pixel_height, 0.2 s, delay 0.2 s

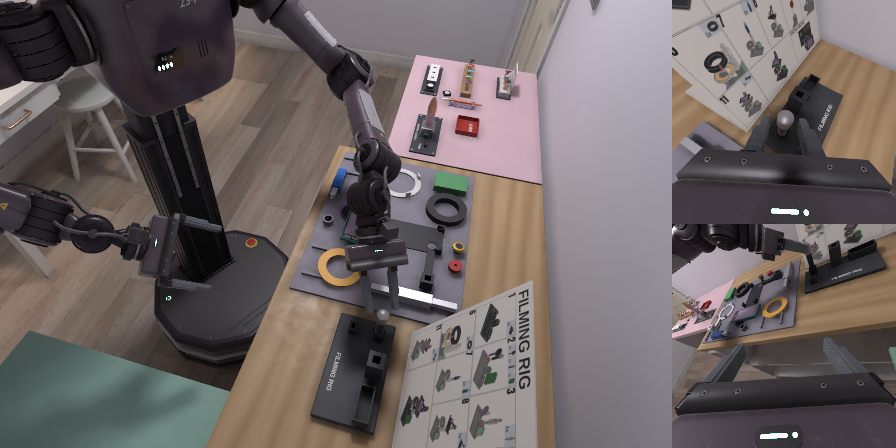R -233 696 515, 86 50 14, -7 39 -92, 110. L 108 722 426, 14 66 -74, -98 -2 -21, 39. Base. Camera 833, 2 75 66, 100 -3 0

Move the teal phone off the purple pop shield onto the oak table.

R209256136500500500500 L381282125504472517500 B500500500
